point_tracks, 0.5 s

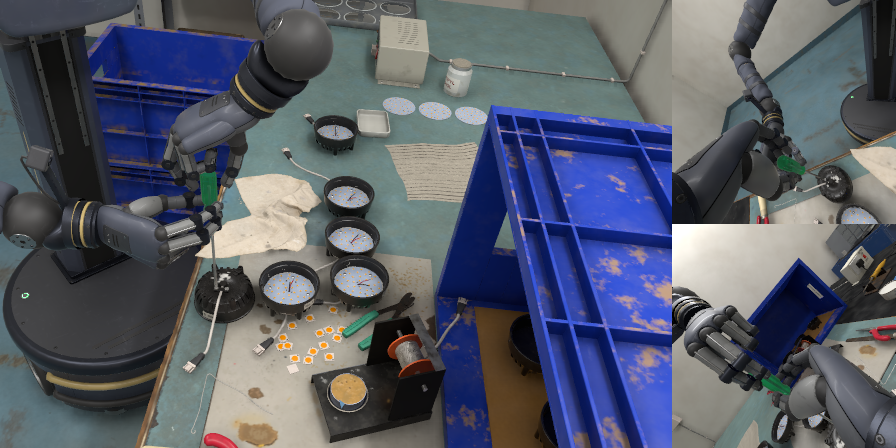R -169 -23 809, 80 -34 49, 59 57 -57, 12, tips 16 33 124, 24 61 125, 7 60 125, -10 42 56, -22 42 51. L -161 -59 782, -9 73 67, 99 3 10, 26, tips 15 -26 124, 24 -67 125, 6 -68 125, -10 -40 62, -22 -40 56. Camera 743, 9 -74 -67
0: (118.0, 238.1, 0.751)
1: (201.1, 199.2, 0.819)
2: (212.6, 212.8, 0.800)
3: (0.016, 0.033, 0.124)
4: (0.024, 0.061, 0.125)
5: (0.007, 0.060, 0.125)
6: (-0.010, 0.042, 0.056)
7: (-0.022, 0.042, 0.051)
10: (203.5, 94.0, 0.701)
11: (227.3, 177.0, 0.784)
12: (190.4, 175.8, 0.780)
13: (0.015, -0.026, 0.124)
14: (0.024, -0.067, 0.125)
15: (0.006, -0.068, 0.125)
16: (-0.010, -0.040, 0.062)
17: (-0.022, -0.040, 0.056)

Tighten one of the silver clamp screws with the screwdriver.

0: (118.1, 239.6, 0.752)
1: (203.1, 203.2, 0.817)
2: (210.4, 211.9, 0.805)
3: (0.017, 0.053, 0.117)
4: (0.022, 0.050, 0.122)
5: (0.006, 0.050, 0.121)
6: (-0.010, 0.042, 0.057)
7: (-0.021, 0.042, 0.051)
10: (201.9, 96.2, 0.700)
11: (225.0, 174.3, 0.791)
12: (190.5, 183.6, 0.771)
14: (0.023, -0.067, 0.126)
16: (-0.010, -0.040, 0.066)
17: (-0.022, -0.040, 0.058)
